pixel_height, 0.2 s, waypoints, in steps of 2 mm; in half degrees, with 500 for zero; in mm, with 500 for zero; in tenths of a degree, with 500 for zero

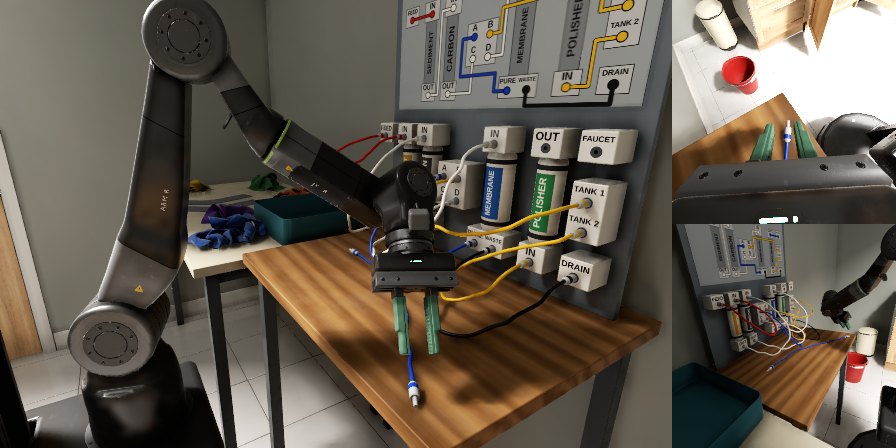R 105 296 432, 1 79 -61, -100 -2 -4, 28. Base. Camera 1171, 0 29 96, 100 1 0

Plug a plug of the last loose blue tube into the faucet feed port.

R415346436495513498500 B500500500
